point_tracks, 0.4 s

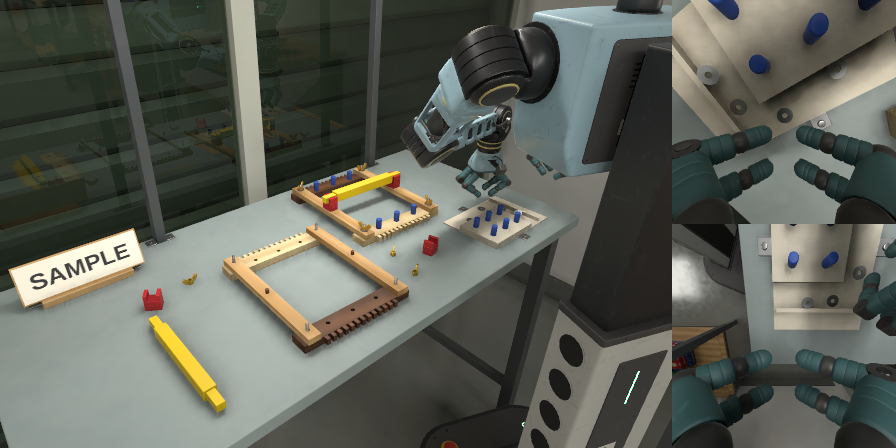R 551 -117 1265, -1 86 50, -66 -38 65, 19, tips 19 -18 109, 19 18 109, -19 18 109, -19 -18 109. L 390 -75 1337, 0 86 51, -98 9 -16, 20, tips 19 18 109, 19 -18 109, -19 -18 109, -19 18 109. Base. Camera 641, 1 -86 -50
0: (562.3, 132.0, 1.205)
1: (558.3, 179.5, 1.252)
2: (543.8, 174.5, 1.278)
3: (0.019, -0.018, 0.109)
4: (0.019, 0.018, 0.109)
5: (-0.019, 0.018, 0.109)
6: (-0.019, -0.018, 0.109)
10: (486.5, 153.5, 1.276)
11: (472.6, 195.6, 1.334)
12: (486.4, 194.4, 1.340)
13: (0.019, 0.018, 0.109)
14: (0.019, -0.018, 0.109)
15: (-0.019, -0.018, 0.109)
16: (-0.019, 0.018, 0.109)
base: (0.000, 0.000, 0.000)

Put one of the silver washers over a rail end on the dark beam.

0: (562.3, 132.0, 1.205)
1: (558.4, 179.6, 1.252)
2: (543.7, 174.5, 1.278)
4: (0.019, 0.019, 0.109)
10: (485.2, 158.4, 1.283)
11: (471.5, 200.1, 1.341)
12: (485.2, 198.8, 1.347)
